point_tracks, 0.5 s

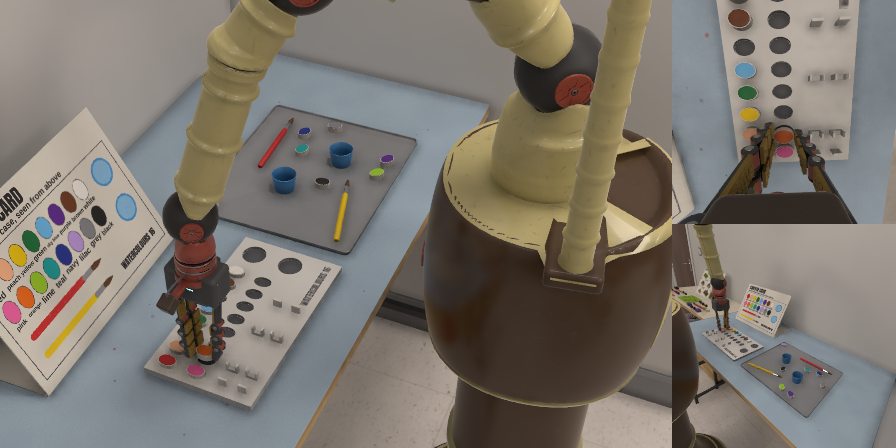R -216 198 1664, -1 76 65, 91 27 -31, 30. Base. Camera 1284, 1 -76 -65
0: (198.1, 291.4, 1.586)
1: (190.7, 338.9, 1.672)
2: (217.2, 348.3, 1.656)
base: (0.000, 0.000, 0.000)

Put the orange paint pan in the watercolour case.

0: (199.0, 297.9, 1.595)
1: (192.5, 345.2, 1.680)
2: (216.8, 353.9, 1.666)
